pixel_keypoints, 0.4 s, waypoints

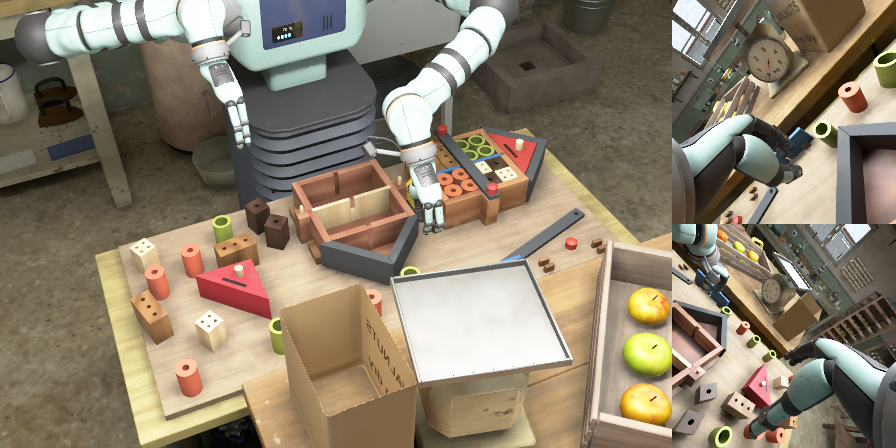R -174 -171 1330, 4 72 69, 38 63 -68, 81, tips 13 -10 103, 18 89 104, 3 90 105. L 162 -3 1382, 7 72 69, -40 -62 68, 19, tips 13 -23 105, 20 -55 106, 5 -55 106. Base. Camera 1107, -4 -72 -69

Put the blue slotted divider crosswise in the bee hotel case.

R390264500392329500408376500 L632461476621524479633548476t499500500i500500500m500500500 B500500500
